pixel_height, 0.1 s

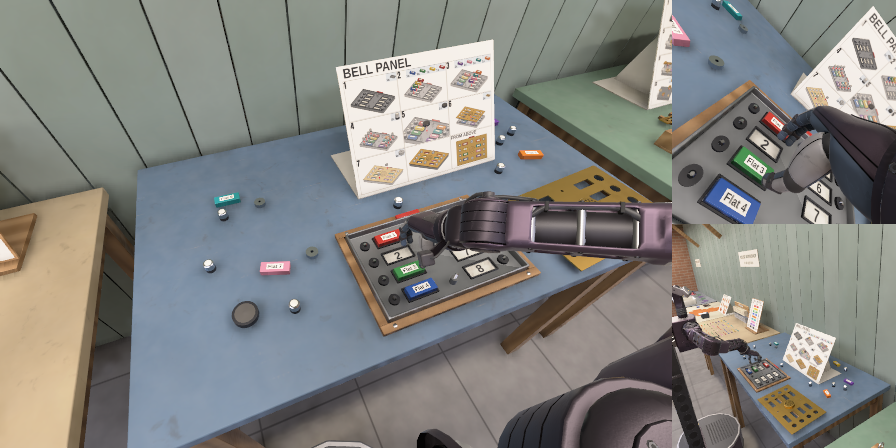R 150 493 356, 0 100 0, -36 0 93, 45, tips 13 11 105, 20 68 105, 5 68 105, -8 34 55, -18 33 50. Base. Camera 562, 0 76 65, 100 0 0

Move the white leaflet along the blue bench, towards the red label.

R414251070500500500499t500500500i500500500m500500500r500500500l500500499 B506496500
